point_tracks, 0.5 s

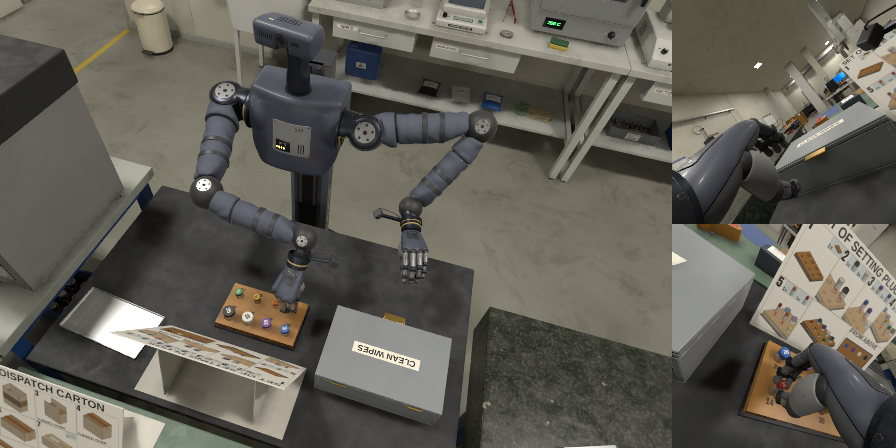R -125 243 1271, -3 66 75, -44 66 -61, 4, tips 15 36 123, 25 54 126, 6 55 125, -10 43 56, -22 42 51. L 199 151 1248, -9 99 8, 0 -8 100, 50, tips 15 -15 124, 21 -79 126, 4 -79 125, -12 -80 122, -27 -82 110. Base. Camera 2005, 6 -63 -77
0: (290.6, 282.6, 1.181)
1: (294.4, 302.3, 1.278)
2: (290.4, 308.5, 1.264)
3: (0.015, 0.036, 0.123)
4: (0.025, 0.054, 0.126)
5: (0.006, 0.055, 0.125)
6: (-0.010, 0.043, 0.056)
7: (-0.022, 0.042, 0.051)
10: (408.1, 234.2, 1.239)
11: (401.9, 272.9, 1.283)
12: (405.9, 277.8, 1.214)
13: (0.015, -0.015, 0.124)
14: (0.021, -0.079, 0.126)
15: (0.004, -0.079, 0.125)
16: (-0.012, -0.080, 0.122)
17: (-0.027, -0.082, 0.110)
base: (0.000, 0.000, 0.000)

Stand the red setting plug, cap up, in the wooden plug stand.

0: (290.8, 284.0, 1.188)
1: (294.2, 303.8, 1.284)
2: (290.8, 309.1, 1.272)
3: (0.016, 0.049, 0.119)
4: (0.023, 0.047, 0.123)
5: (0.005, 0.048, 0.122)
7: (-0.021, 0.042, 0.051)
10: (408.1, 234.5, 1.238)
11: (402.0, 273.2, 1.283)
12: (405.9, 278.1, 1.213)
